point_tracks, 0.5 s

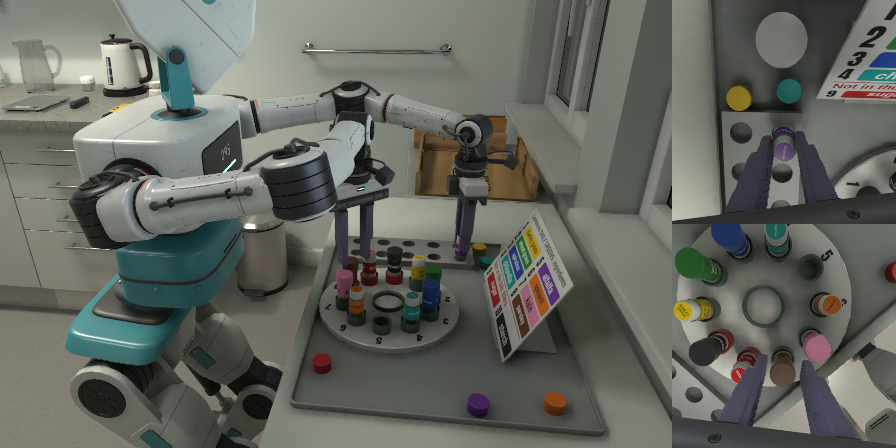R 36 62 1073, 2 90 44, -86 24 -44, 40. L 287 41 1219, 1 90 44, 3 44 -90, 27. Base. Camera 642, -1 -90 -44
0: (353.0, 199.2, 1.020)
1: (365.8, 250.2, 1.087)
2: (340.4, 258.1, 1.060)
10: (466.6, 192.1, 1.166)
11: (463.9, 245.8, 1.198)
12: (458.8, 236.2, 1.239)
base: (0.000, 0.000, 0.000)

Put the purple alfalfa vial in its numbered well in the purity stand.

0: (388.4, 213.4, 0.927)
1: (402.8, 269.5, 0.990)
2: (369.5, 275.9, 0.971)
10: (465.9, 169.2, 1.130)
11: (462.7, 224.6, 1.164)
12: (458.2, 216.5, 1.201)
